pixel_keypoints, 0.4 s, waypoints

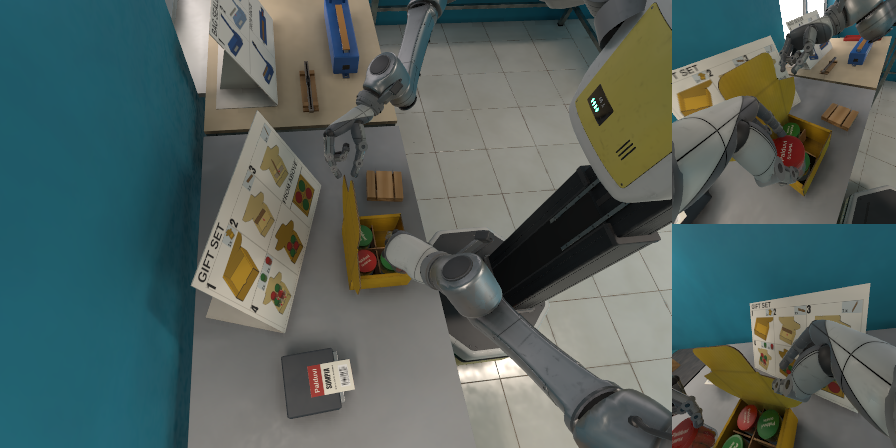R 22 -117 864, 7 99 14, -99 8 -10, 9, tips 16 33 134, 17 68 135, 7 47 81, -11 44 71. L 152 55 822, 17 14 98, 86 47 -21, 34, tips 13 -16 134, 17 -83 136, 7 -48 68, -11 -47 60. Base. Camera 1734, 5 -46 -89

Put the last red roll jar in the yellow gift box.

R506338500t500500500i499501500m499500500r500500500 L555469595565491583550478579t502482497i502518497m500500500r500501500 B500500500
